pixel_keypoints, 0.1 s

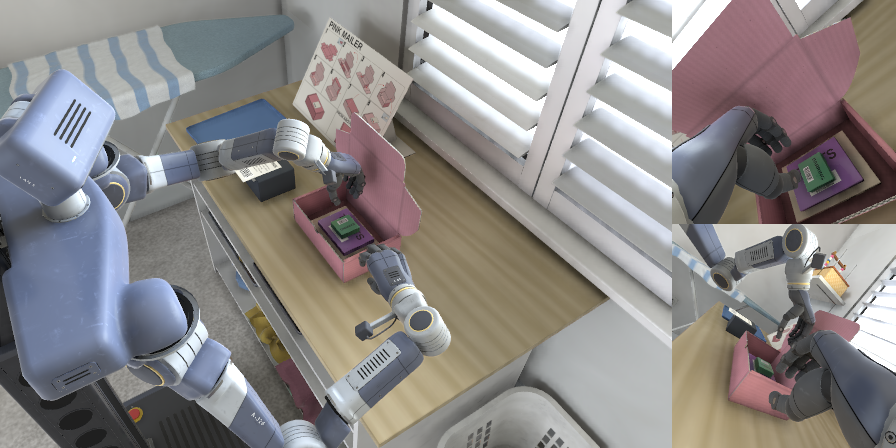R 69 101 1132, -22 10 97, -27 -96 3, 25, tips 15 27 124, 21 67 125, 4 67 125, -12 68 122, -27 69 109. L 23 -65 1257, 4 67 74, -86 40 -32, 32, tips 15 -23 125, 21 -70 125, 4 -70 125, -13 -71 121, -27 -72 110. Base. Camera 1773, -1 -69 -72

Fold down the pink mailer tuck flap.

R538544531525564528518530528t500500500i500500500m500500500r500500500l500500500 L510370467502438470519426469t500497499i500503500m500503500r500503500l500503500 B500500500
